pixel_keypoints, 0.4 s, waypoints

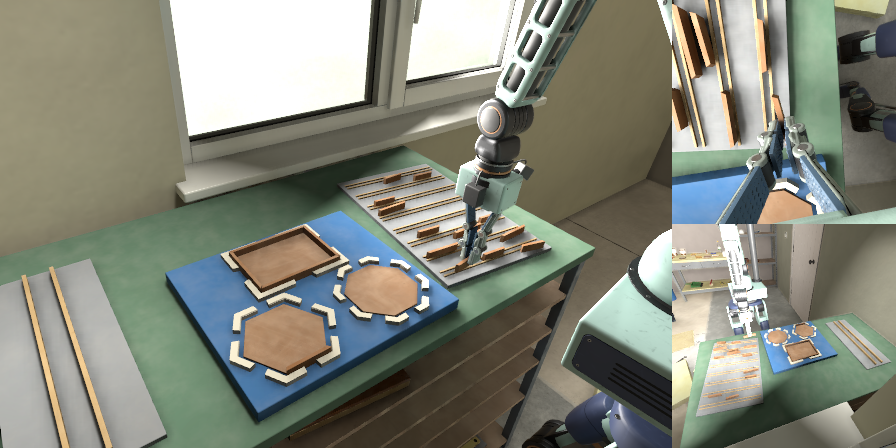R 267 56 937, -4 83 55, 65 44 -61, 5. Base. Camera 620, 4 -83 -55

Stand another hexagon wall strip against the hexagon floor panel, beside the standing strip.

R620461443604541443613546451 B500500500
